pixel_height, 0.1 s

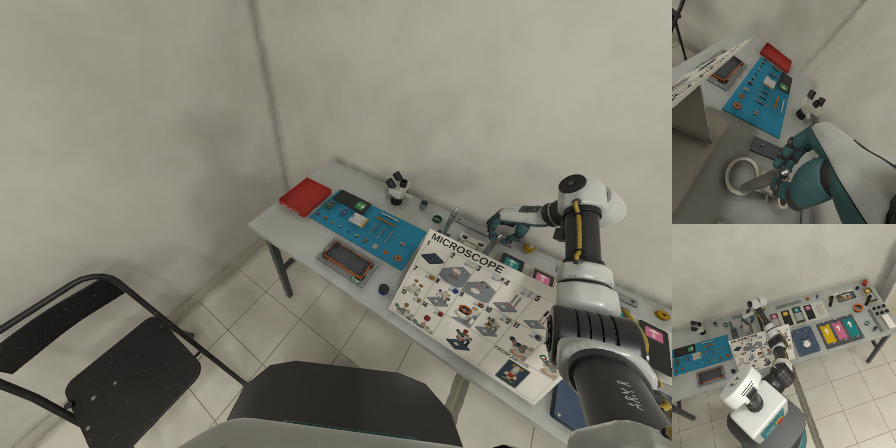R 472 568 434, 0 100 1, -69 -1 72, 12, tips 15 32 124, 24 58 126, 6 60 125, -10 43 56, -22 42 51. Base. Camera 783, 0 76 65, 100 0 0

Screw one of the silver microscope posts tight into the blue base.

R498237215500500500488t501513496i499493498m500494498r500499500l500500500 B487488508
